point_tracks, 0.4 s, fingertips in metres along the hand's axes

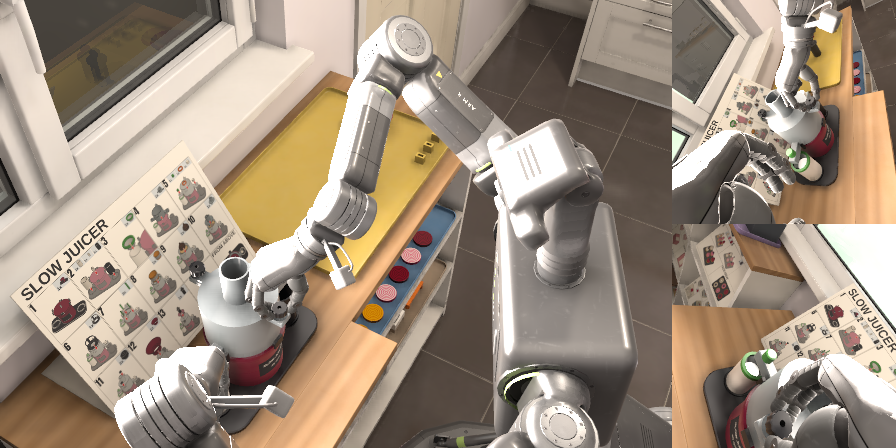R -89 133 1147, 0 67 74, -99 11 -11, 18, tips 15 30 124, 24 64 125, 5 63 125, -10 42 56, -22 42 51. L -148 226 882, 0 67 74, 7 74 -67, 32, tips 15 -23 124, 24 -70 125, 6 -70 125, -10 -40 66, -22 -39 59. Base. Camera 1957, 0 -68 -74
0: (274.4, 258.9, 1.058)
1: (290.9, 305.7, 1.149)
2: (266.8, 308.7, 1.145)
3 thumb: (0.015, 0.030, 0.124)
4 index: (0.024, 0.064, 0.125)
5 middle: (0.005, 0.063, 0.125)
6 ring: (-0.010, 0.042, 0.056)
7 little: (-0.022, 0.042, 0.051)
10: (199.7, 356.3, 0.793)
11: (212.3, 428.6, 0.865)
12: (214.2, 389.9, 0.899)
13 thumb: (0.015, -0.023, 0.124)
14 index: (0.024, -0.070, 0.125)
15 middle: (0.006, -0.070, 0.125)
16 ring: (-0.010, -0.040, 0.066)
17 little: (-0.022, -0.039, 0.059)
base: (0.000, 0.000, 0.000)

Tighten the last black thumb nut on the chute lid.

0: (273.3, 259.5, 1.057)
1: (283.1, 311.8, 1.141)
2: (272.6, 304.0, 1.151)
3 thumb: (0.018, 0.054, 0.115)
4 index: (0.022, 0.051, 0.121)
5 middle: (0.005, 0.052, 0.120)
6 ring: (-0.010, 0.042, 0.057)
7 little: (-0.021, 0.041, 0.051)
10: (199.7, 356.7, 0.793)
11: (212.3, 429.1, 0.864)
12: (214.2, 390.1, 0.899)
17 little: (-0.021, -0.039, 0.059)
